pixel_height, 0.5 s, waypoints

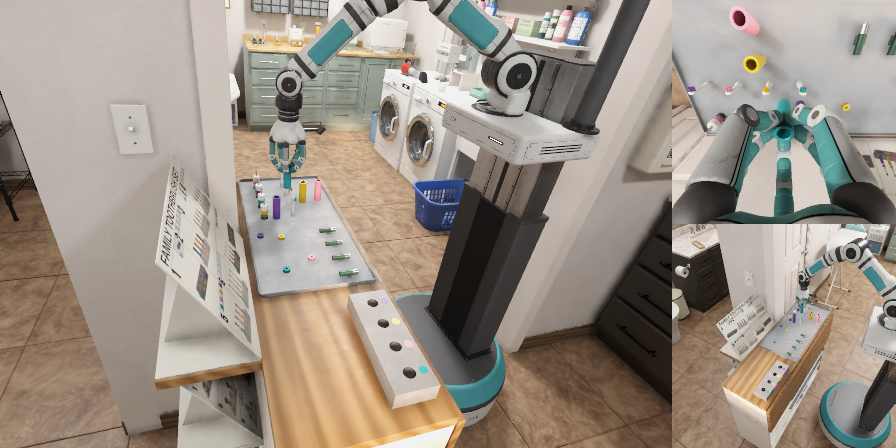R -107 476 1065, 0 100 0, -60 0 -80, 17, tips 0 -16 146, 16 -5 146, 10 14 146, -10 14 147, -16 -5 146. Base. Camera 632, 5 53 85, 100 -9 0

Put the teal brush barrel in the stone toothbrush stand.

R311196158499500500485t500515491i479507486m487481486r513480485l521509486 B500500500
